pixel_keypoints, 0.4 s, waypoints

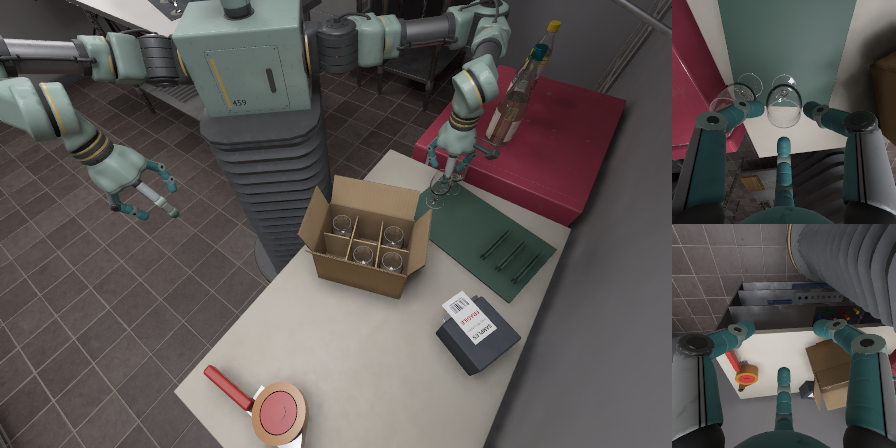R -370 -41 647, 27 54 80, 89 -47 1, 75, tips 0 -45 146, 40 23 146, -39 23 146. L 290 -142 801, 6 55 83, -30 81 -51, 51, tips 0 33 146, 29 -17 147, -29 -17 146. Base. Camera 754, -6 -55 -83

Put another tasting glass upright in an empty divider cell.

R279412500306486500347453500i500500500m500500500 L619375523605443518608411522t500500500i499500500m501501500 B500500500
